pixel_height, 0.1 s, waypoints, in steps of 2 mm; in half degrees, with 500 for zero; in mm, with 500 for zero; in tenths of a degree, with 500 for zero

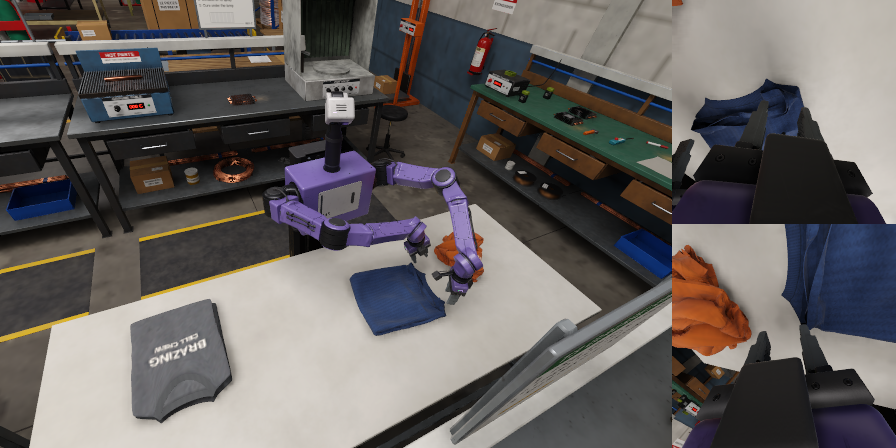R 428 992 916, 36 92 17, -85 40 -34, 44. L 505 982 712, 4 100 5, -14 6 -99, 44. Base. Camera 1909, 5 67 74, 100 -7 0

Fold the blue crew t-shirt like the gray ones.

R418256458500499501500 L449295464497474501500 B500500500
